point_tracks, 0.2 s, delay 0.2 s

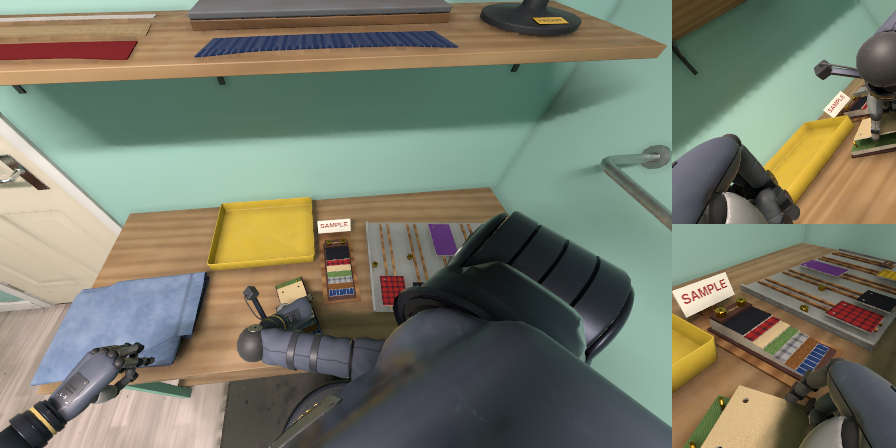R -122 233 760, -21 13 97, 92 -30 23, 51, tips 17 2 125, 15 91 126, 7 44 63, -10 43 56, -22 41 51. L -400 291 540, 22 19 96, -40 91 -9, 0, tips 21 -44 80, 18 -48 125, 6 -44 75, -10 -40 66, -22 -38 60. Base. Head -42 52. Camera 795, 0 -62 -79
0: (296.6, 309.5, 0.644)
1: (282.6, 305.9, 0.752)
2: (305.5, 297.0, 0.768)
3: (0.017, 0.002, 0.125)
4: (0.015, 0.091, 0.126)
5: (0.007, 0.044, 0.063)
6: (-0.010, 0.043, 0.056)
7: (-0.022, 0.041, 0.051)
10: (79.1, 384.0, 0.426)
11: (143.9, 365.0, 0.540)
12: (148.2, 356.0, 0.541)
13: (0.021, -0.044, 0.080)
14: (0.018, -0.048, 0.125)
15: (0.006, -0.044, 0.075)
16: (-0.010, -0.040, 0.066)
17: (-0.022, -0.038, 0.060)
base: (0.000, 0.000, 0.000)
head: (-0.735, 0.906)

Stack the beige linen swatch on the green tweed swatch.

0: (296.2, 307.4, 0.648)
1: (284.9, 303.5, 0.758)
2: (302.8, 296.5, 0.771)
3: (0.018, 0.029, 0.124)
4: (0.016, 0.065, 0.124)
5: (0.007, 0.045, 0.063)
6: (-0.011, 0.043, 0.056)
7: (-0.021, 0.041, 0.051)
10: (79.3, 384.0, 0.426)
11: (144.0, 365.0, 0.539)
12: (148.4, 356.0, 0.541)
15: (0.007, -0.044, 0.074)
16: (-0.010, -0.040, 0.067)
